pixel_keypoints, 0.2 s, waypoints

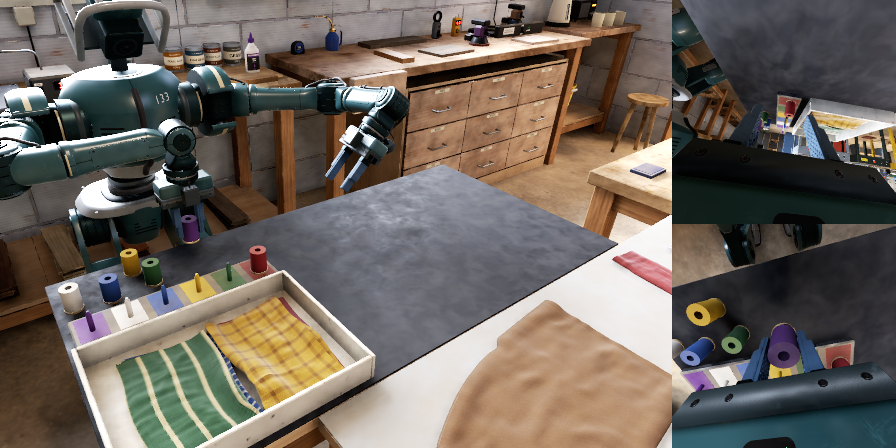R -316 11 1078, -2 86 50, 81 -28 52, 35. L 7 -101 1140, -58 81 10, 50 44 -74, 58. Base. Camera 651, 2 -87 -50

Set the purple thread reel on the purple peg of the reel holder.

R339427479336508482358500479 L532368500 B500500500
